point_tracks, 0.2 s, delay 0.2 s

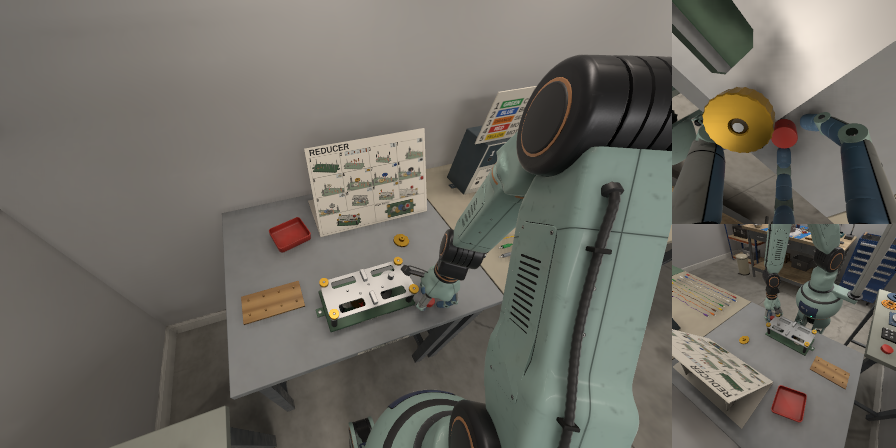R 267 219 736, 0 66 75, 76 -49 43, 42, tips 0 -28 147, 25 15 146, -25 14 146. Base. Camera 715, 0 -65 -76
0: (441.2, 278.5, 0.646)
1: (421.6, 306.1, 0.723)
2: (434.6, 292.8, 0.750)
3: (0.000, -0.028, 0.147)
4: (0.025, 0.015, 0.146)
5: (-0.025, 0.014, 0.146)
base: (0.000, 0.000, 0.000)

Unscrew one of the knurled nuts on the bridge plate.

0: (445.1, 272.3, 0.624)
1: (424.2, 299.5, 0.704)
2: (437.9, 289.7, 0.724)
3: (0.000, -0.024, 0.146)
4: (0.021, 0.013, 0.145)
5: (-0.021, 0.012, 0.145)
